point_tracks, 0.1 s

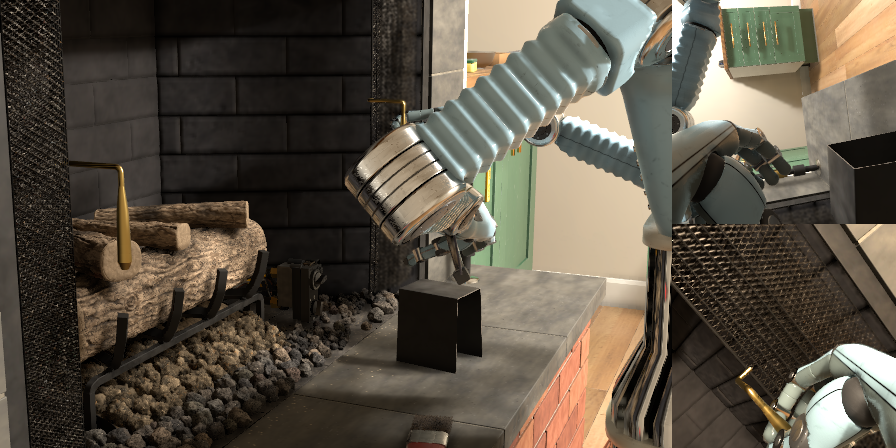R 110 -159 1714, -88 29 -37, -43 -19 88, 0, tips 16 81 125, 24 90 125, 6 96 126, -12 101 121, -28 95 106. L 159 41 1492, -57 44 69, -72 15 -68, 108, tips 16 -26 127, 25 -152 127, 6 -152 128, -11 -153 123, -27 -151 107. Camera 548, 0 -98 -21
0: (456.7, 113.9, 1.758)
1: (401.5, 132.0, 1.705)
2: (395.9, 130.8, 1.723)
3: (0.016, 0.081, 0.125)
4: (0.024, 0.090, 0.125)
5: (0.006, 0.096, 0.126)
6: (-0.012, 0.101, 0.121)
7: (-0.028, 0.095, 0.106)
10: (494.8, 214.8, 1.409)
11: (412.5, 257.8, 1.448)
12: (467.1, 243.4, 1.535)
13: (0.016, -0.026, 0.127)
14: (0.025, -0.152, 0.127)
15: (0.006, -0.152, 0.128)
16: (-0.011, -0.153, 0.123)
17: (-0.027, -0.151, 0.107)

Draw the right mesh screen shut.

0: (447.8, 116.5, 1.718)
1: (392.9, 135.5, 1.660)
2: (386.7, 134.3, 1.678)
3: (0.018, 0.092, 0.120)
4: (0.023, 0.087, 0.124)
5: (0.006, 0.092, 0.125)
6: (-0.011, 0.098, 0.121)
7: (-0.028, 0.096, 0.106)
10: (485.4, 220.7, 1.365)
11: (400.7, 264.8, 1.405)
12: (457.6, 249.7, 1.492)
13: (0.016, -0.025, 0.127)
15: (0.006, -0.153, 0.128)
17: (-0.027, -0.154, 0.104)
